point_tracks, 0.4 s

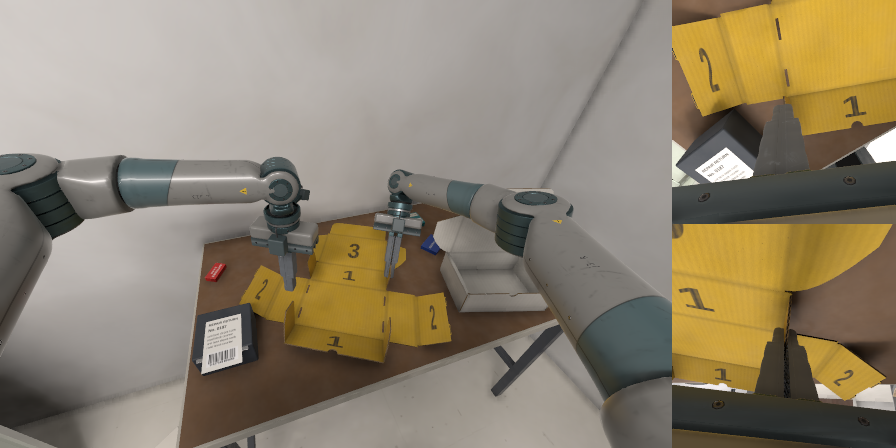R 153 141 752, -15 99 4, 98 16 -12, 2. L -106 139 606, -2 83 55, 98 14 -17, 0. Base. Camera 612, 0 -79 -61
0: (394.7, 230.8, 0.747)
1: (384.1, 271.1, 0.753)
2: (391.8, 272.5, 0.751)
10: (284.8, 241.9, 0.540)
11: (293.4, 283.7, 0.604)
12: (285.3, 282.1, 0.608)
base: (0.000, 0.000, 0.000)

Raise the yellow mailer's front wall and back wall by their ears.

0: (394.7, 230.9, 0.747)
1: (384.5, 271.3, 0.753)
2: (391.5, 272.5, 0.751)
10: (273.8, 266.5, 0.491)
11: (287.1, 303.2, 0.568)
12: (278.5, 301.6, 0.571)
